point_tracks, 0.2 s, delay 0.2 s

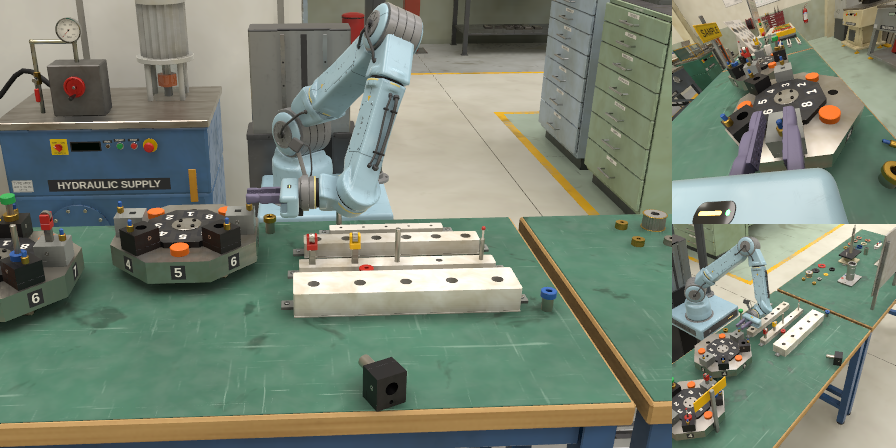R -158 -58 1427, -100 2 -3, -3 -39 92, 21. Base. Camera 655, 0 -92 -40
0: (315.3, 191.5, 1.430)
1: (251.8, 196.3, 1.408)
2: (253.2, 188.8, 1.446)
base: (0.000, 0.000, 0.000)

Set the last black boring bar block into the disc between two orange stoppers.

0: (321.5, 176.9, 1.393)
1: (257.3, 186.6, 1.361)
2: (258.5, 189.1, 1.409)
